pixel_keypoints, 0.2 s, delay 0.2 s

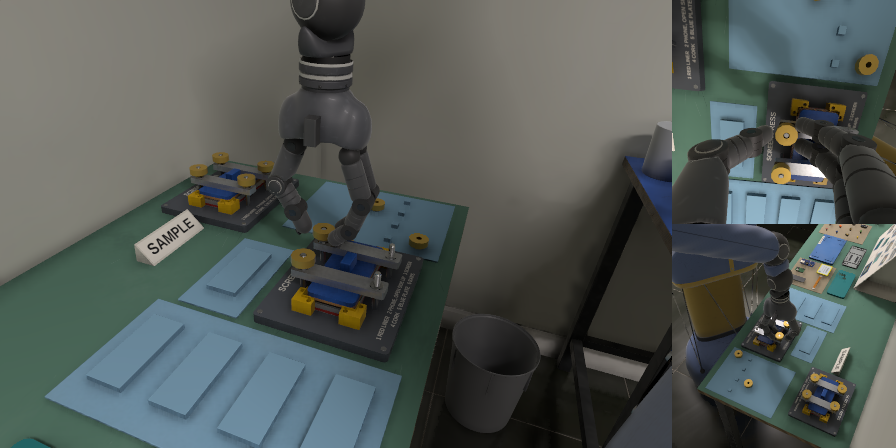R -19 -1 574, -4 87 50, 95 19 -25, 28, tips 0 -26 177, 15 24 178, -15 25 178. Camera 1157, 4 -87 -50

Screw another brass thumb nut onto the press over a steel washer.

R487367498470503472500494524t500500500i500500500m500500500
